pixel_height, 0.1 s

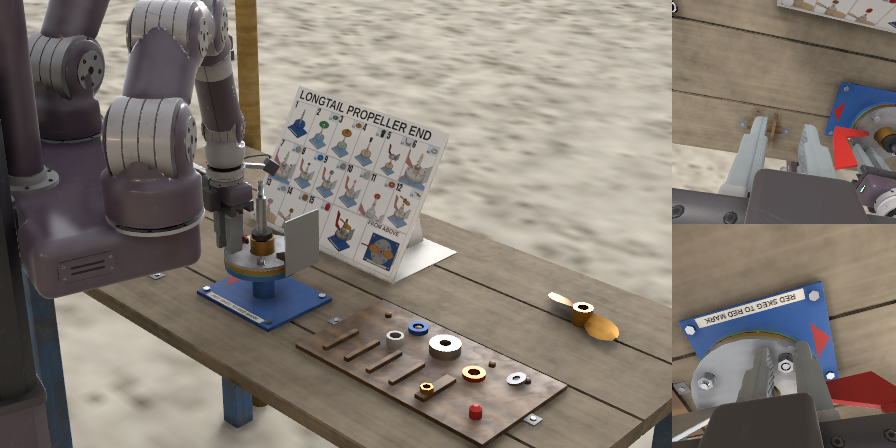R -194 838 1730, 0 100 1, -64 -1 77, 22. L -243 638 1974, 0 100 0, 71 0 -71, 30. Base. Camera 945, 0 42 91, 100 0 0

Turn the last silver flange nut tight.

R229242108500478500501 L210094307 B500500500
